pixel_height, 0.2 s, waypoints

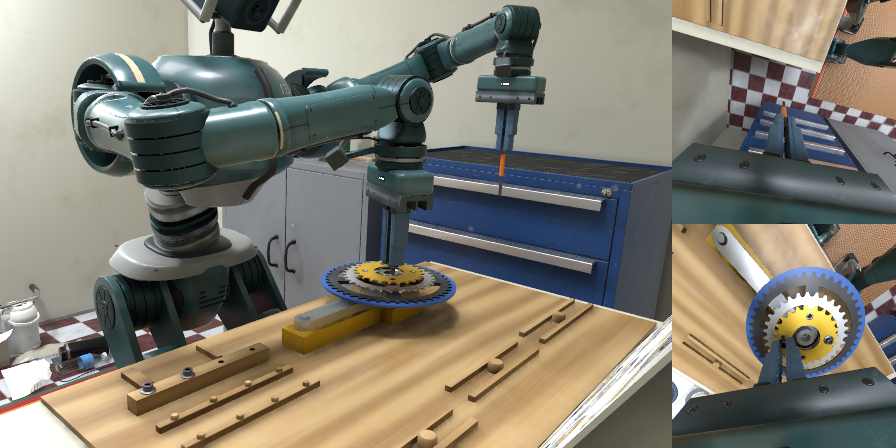R 88 219 751, 1 100 0, -34 0 94, 8. L 313 88 1052, 0 100 0, -76 0 65, 4. Base. Camera 321, 1 23 97, 100 -4 0

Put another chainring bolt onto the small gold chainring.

R393256098500500500492 L504143233500500500496 B500500500
